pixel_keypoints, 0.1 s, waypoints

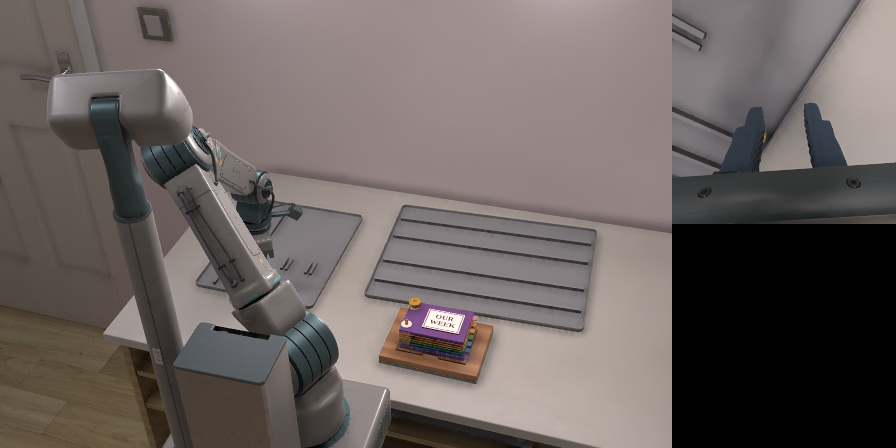R -161 103 1925, 6 81 58, 25 55 -79, 31. Base. Camera 1285, -6 -80 -59

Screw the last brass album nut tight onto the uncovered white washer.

R407504510406562507421575513 B500500500
